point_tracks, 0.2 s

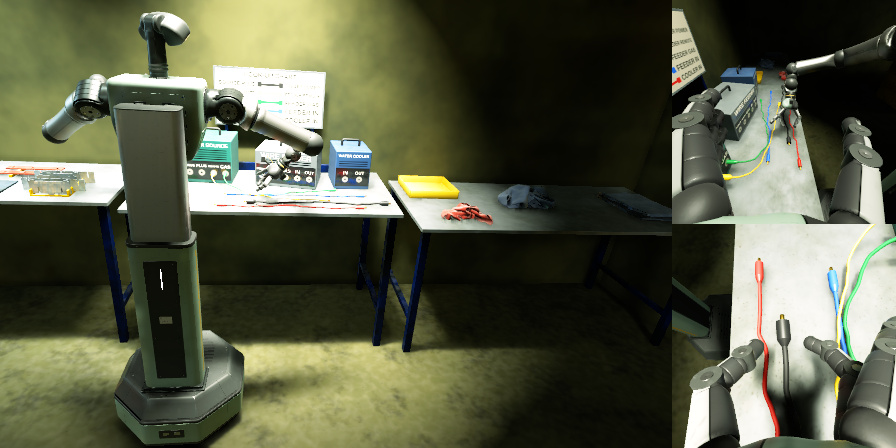R -374 -184 2114, -74 63 26, -10 -48 87, 43, tips 0 -31 144, 23 101 131, 0 29 146, -23 102 129. L -740 -553 1958, 97 17 15, 6 46 -88, 126, tips 0 76 145, 23 -74 147, 0 -74 147, -23 -74 147. Base. Camera 1669, 7 -91 -41
0: (275.5, 168.9, 2.084)
1: (257.9, 187.8, 2.087)
2: (258.5, 182.6, 2.142)
3: (0.000, -0.031, 0.144)
4: (0.023, 0.101, 0.131)
5: (0.000, 0.029, 0.146)
6: (-0.023, 0.102, 0.129)
10: (143.1, 94.7, 1.940)
11: (166.2, 103.9, 1.893)
12: (175.2, 97.0, 2.023)
13: (0.000, 0.076, 0.145)
14: (0.023, -0.074, 0.147)
15: (0.000, -0.074, 0.147)
16: (-0.023, -0.074, 0.147)
base: (0.000, 0.000, 0.000)

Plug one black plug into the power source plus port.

0: (276.8, 169.5, 2.083)
1: (259.4, 188.6, 2.084)
2: (259.6, 183.4, 2.138)
4: (0.023, 0.104, 0.128)
5: (0.000, 0.030, 0.146)
6: (-0.023, 0.101, 0.129)
10: (143.2, 94.7, 1.940)
11: (166.3, 104.0, 1.893)
12: (175.2, 97.0, 2.022)
